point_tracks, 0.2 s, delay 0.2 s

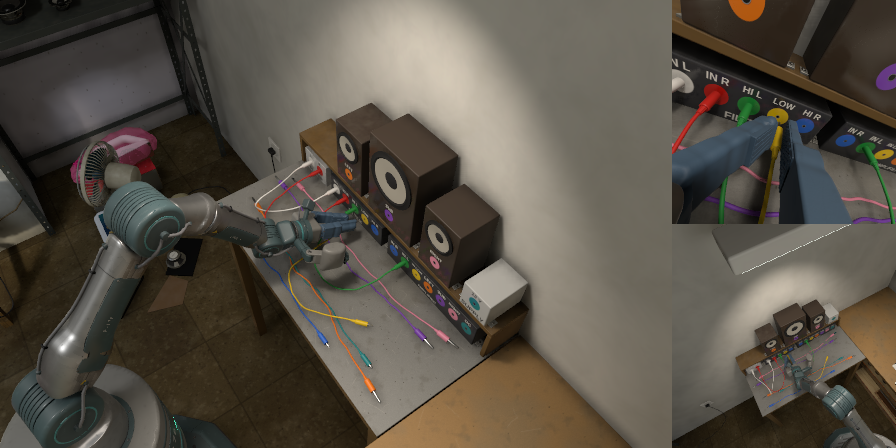R 37 1 1413, 84 -13 53, 50 57 -65, 10. Base. Camera 1167, -3 -62 -78
0: (309.6, 229.9, 1.349)
1: (346.1, 220.1, 1.422)
2: (352.0, 226.7, 1.403)
base: (0.000, 0.000, 0.000)

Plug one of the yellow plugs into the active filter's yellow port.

0: (315.2, 228.1, 1.359)
1: (352.1, 219.5, 1.429)
2: (356.2, 223.9, 1.416)
